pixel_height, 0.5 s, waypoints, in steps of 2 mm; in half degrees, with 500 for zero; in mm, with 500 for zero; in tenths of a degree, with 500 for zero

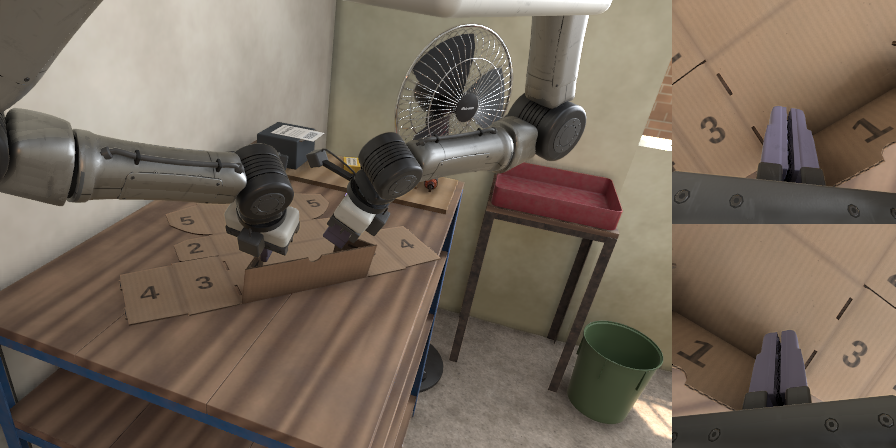R 34 413 731, -38 87 32, 36 -17 91, 2. L -80 413 676, -1 87 50, 94 17 -28, 2. Base. Camera 1329, 4 47 88, 100 -8 0

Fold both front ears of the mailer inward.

R333247454507444487498 L280258454493556514498 B500500500
